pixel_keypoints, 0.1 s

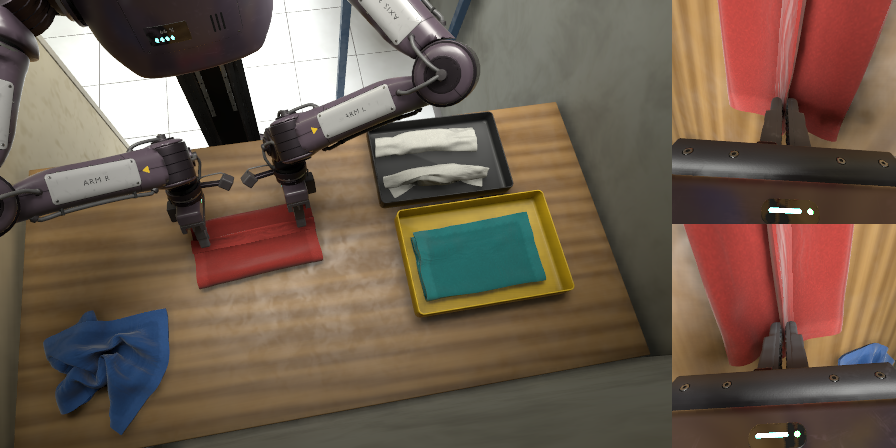R -290 35 1012, 9 74 67, 23 64 -74, 4. L -80 -9 1034, 10 74 67, -24 -63 74, 4. Base. Camera 1012, 3 -33 -94

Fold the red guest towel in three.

R352460504368518500369526505 L455429504463489500465496505 B500500500
